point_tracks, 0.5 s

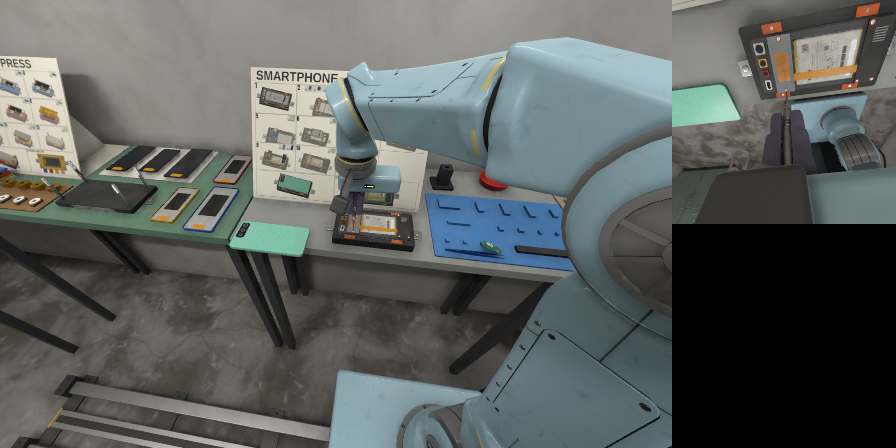R 33 -32 489, 1 69 72, 100 5 -5, 7. Base. Head 8 46. Camera 427, 0 -70 -72
0: (355.1, 151.2, 0.402)
1: (344.9, 206.1, 0.489)
2: (358.8, 206.7, 0.488)
base: (0.000, 0.000, 0.000)
head: (0.141, 0.802)

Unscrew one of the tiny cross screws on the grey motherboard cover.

0: (356.1, 154.8, 0.404)
1: (349.6, 212.0, 0.485)
2: (355.4, 206.4, 0.496)
